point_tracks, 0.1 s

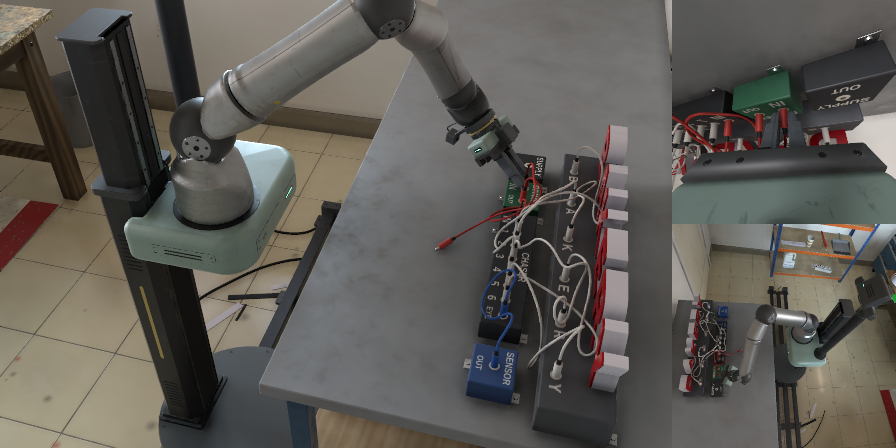R 375 -93 1448, 61 78 13, 57 -55 61, 11. Base. Camera 1764, -4 -76 -65
0: (485.8, 130.0, 1.432)
1: (517.2, 181.2, 1.439)
2: (523.5, 173.4, 1.457)
base: (0.000, 0.000, 0.000)

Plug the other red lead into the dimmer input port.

0: (486.0, 129.4, 1.431)
1: (518.3, 179.5, 1.441)
2: (522.5, 174.3, 1.454)
